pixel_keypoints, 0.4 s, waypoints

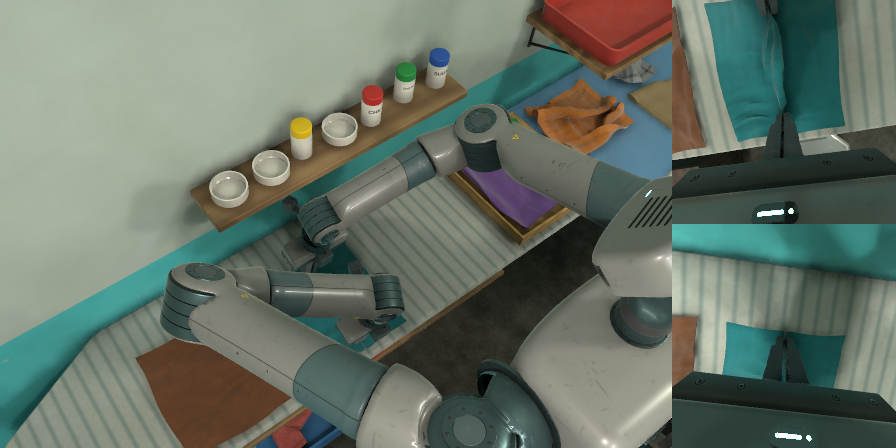R -62 100 1505, -13 42 90, 83 -46 33, 6. L 46 233 1416, -13 41 90, 83 -46 33, 2. Base. Camera 1312, 2 -57 -82

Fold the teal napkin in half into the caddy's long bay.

R477535500468569501475563500 L531641500524662499518668500 B500500500
